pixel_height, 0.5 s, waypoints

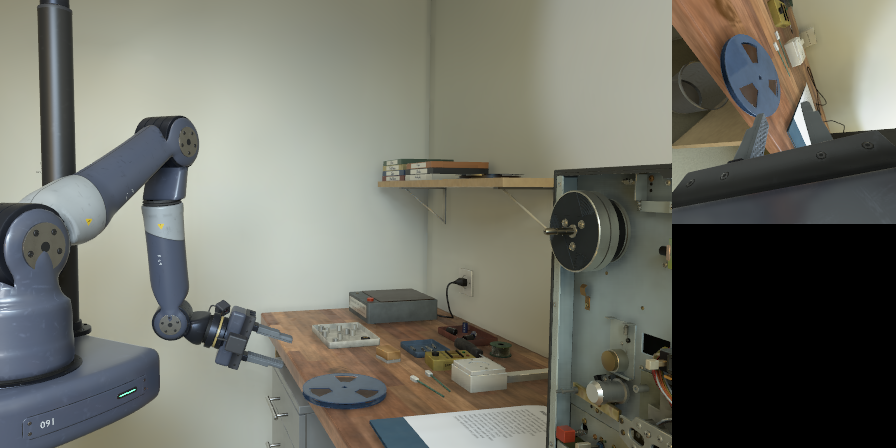R -108 327 1100, 93 33 17, 34 -94 -3, 45. Camera 434, 0 6 100, 100 0 0

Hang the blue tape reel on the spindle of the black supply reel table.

R267365060497489481500
